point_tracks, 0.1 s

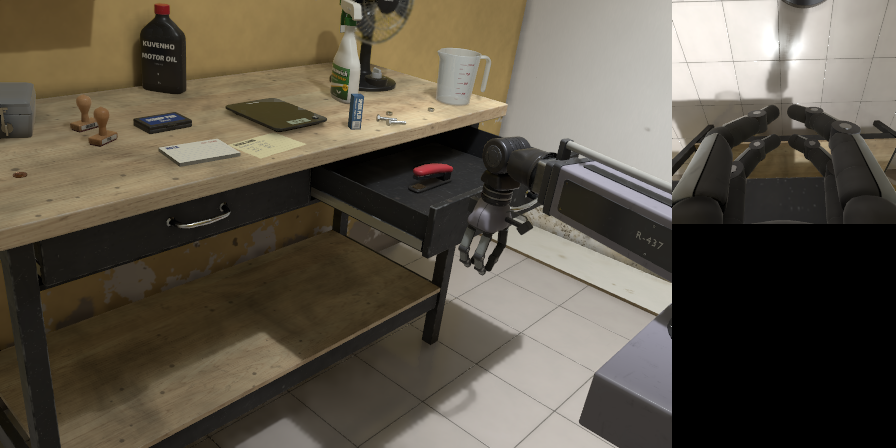R 301 83 1364, -12 88 46, -71 25 -66, 7, tips 18 -12 146, 18 12 147, -18 12 146, -18 -12 147. Camera 645, 9 -89 -44
0: (490.9, 211.9, 1.309)
1: (481.2, 260.5, 1.373)
2: (474.0, 264.2, 1.355)
3: (0.018, -0.012, 0.146)
4: (0.018, 0.012, 0.147)
5: (-0.018, 0.012, 0.146)
6: (-0.018, -0.012, 0.147)

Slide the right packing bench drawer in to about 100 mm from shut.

0: (510.1, 207.2, 1.337)
1: (497.3, 253.5, 1.406)
2: (490.3, 257.2, 1.387)
4: (0.018, 0.012, 0.146)
